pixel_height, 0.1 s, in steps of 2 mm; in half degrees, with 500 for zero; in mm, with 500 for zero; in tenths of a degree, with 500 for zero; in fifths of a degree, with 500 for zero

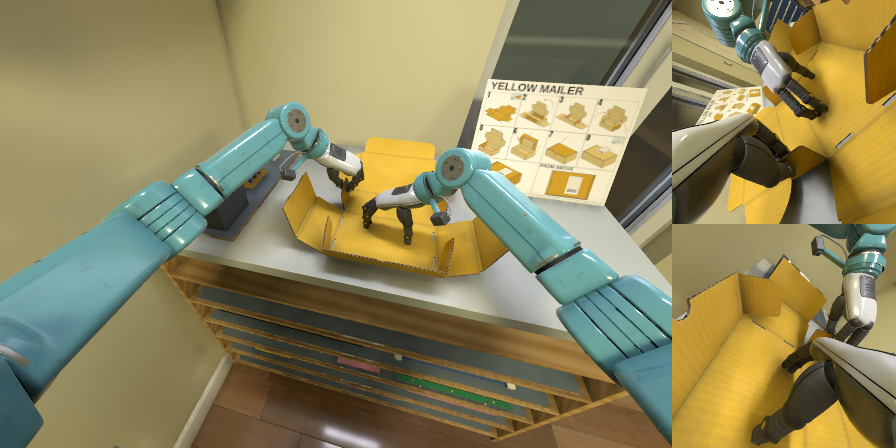R 118 419 429, -1 100 2, -84 -2 55, 88, tips 15 -7 124, 21 96 126, 5 97 125. L 26 370 539, 8 93 37, -100 5 8, 0, tips 13 -41 124, 20 -52 124, 4 -55 125. Base. Head 14 43. Camera 1315, 0 68 73, 100 0 0

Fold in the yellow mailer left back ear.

R386234441499500500485t500504501i500500500m499500501 L344189475509501501500t506474488i500514493m501510495 B500500500
